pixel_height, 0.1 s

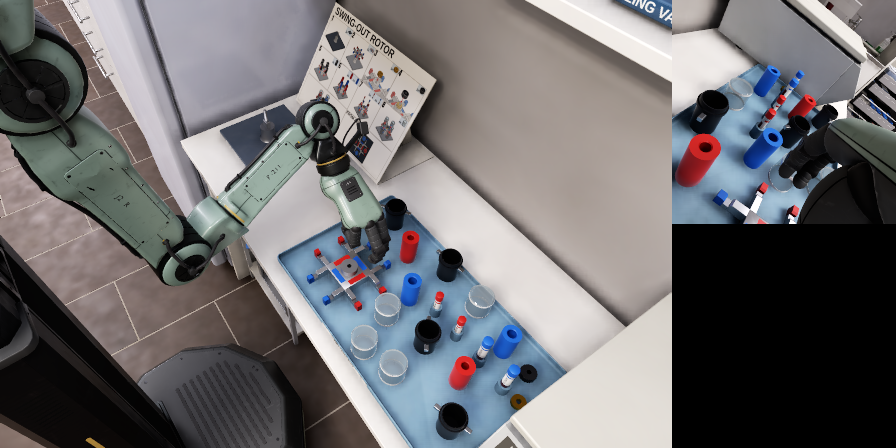R 40 825 617, 0 100 0, 55 1 -83, 93, tips 20 0 149, 30 112 150, 8 112 150, -14 48 80. Base. Camera 949, -1 79 62, 100 2 0

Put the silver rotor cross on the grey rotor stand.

R354246097499500499501t500500500i500501500m500501500r500500501 B500500500
